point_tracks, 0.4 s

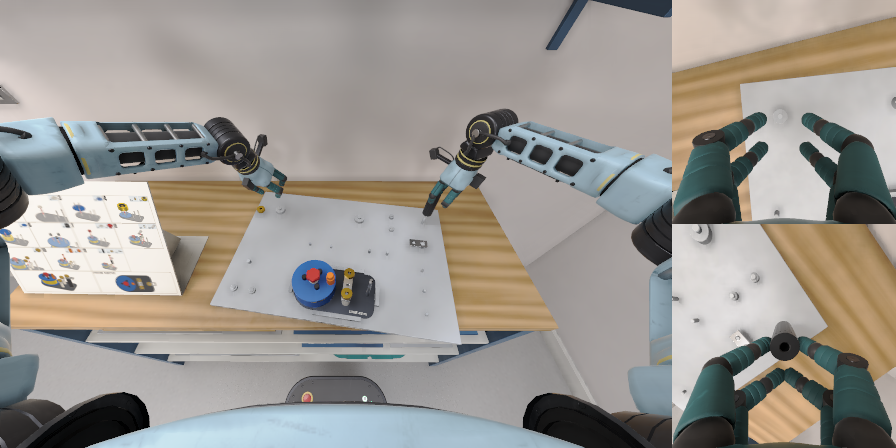R 296 -67 632, -7 56 82, 71 -55 44, 21, tips 19 -18 130, 19 19 131, -19 6 127, -19 -6 126. L -188 -107 648, 11 24 96, 96 21 -16, 35, tips 18 26 131, 19 -26 131, -19 -26 131, -19 26 131. Base. Head 0 52. Camera 587, 0 -62 -78
0: (463.0, 166.5, 0.533)
1: (436.2, 203.0, 0.623)
2: (443.6, 195.6, 0.641)
3: (0.019, -0.018, 0.130)
4: (0.019, 0.019, 0.131)
5: (-0.019, 0.006, 0.127)
6: (-0.019, -0.006, 0.126)
10: (250.3, 165.9, 0.532)
11: (278.7, 187.9, 0.644)
12: (261.2, 184.4, 0.653)
13: (0.018, 0.026, 0.131)
14: (0.019, -0.026, 0.131)
15: (-0.019, -0.026, 0.131)
16: (-0.019, 0.026, 0.131)
base: (0.000, 0.000, 0.000)
head: (0.001, 0.899)

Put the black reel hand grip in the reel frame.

0: (454.6, 176.9, 0.486)
1: (428.6, 213.6, 0.578)
2: (433.0, 207.6, 0.591)
3: (0.019, -0.005, 0.125)
4: (0.019, -0.004, 0.121)
5: (-0.019, -0.002, 0.122)
6: (-0.019, 0.003, 0.122)
10: (250.2, 165.9, 0.532)
11: (278.7, 187.9, 0.644)
12: (261.2, 184.4, 0.652)
14: (0.019, -0.025, 0.131)
